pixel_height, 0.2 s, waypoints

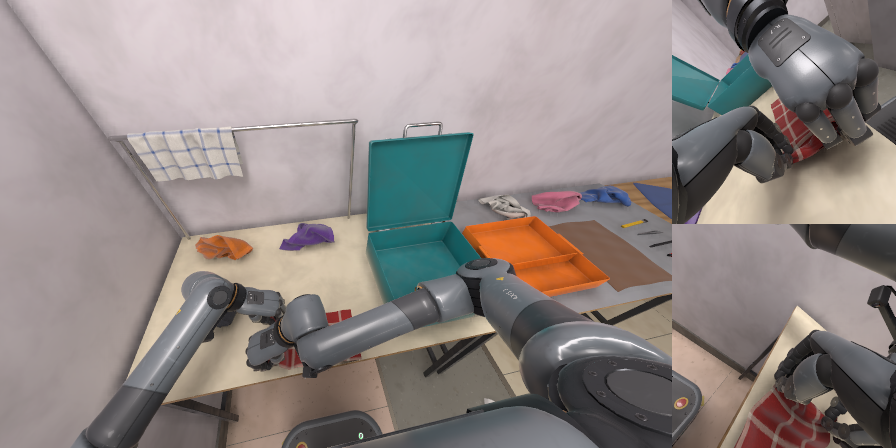R -162 636 150, -2 100 0, -98 -2 -18, 0, tips 17 44 122, 24 53 123, 6 55 124, -13 50 121. L -176 634 250, 4 100 1, -98 4 -19, 0, tips 18 -43 121, 24 -55 124, 6 -55 123, -13 -53 121. Base. Head -10 45. Camera 683, 0 71 71, 100 0 0

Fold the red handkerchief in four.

R276356072501500499500t501507497i500497499m500496499r500500500 L278315073500500499500t501495498i500504498m500500500r500499500 B500500500
